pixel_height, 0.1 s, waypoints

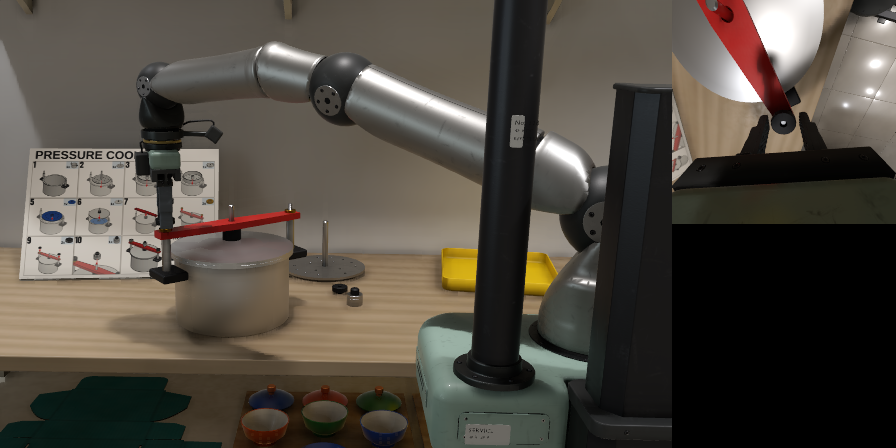R -287 289 1229, 0 100 0, 30 0 -95, 40. Base. Camera 498, 0 23 97, 100 -2 0

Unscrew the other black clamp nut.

R164217210500519500482 B500500500
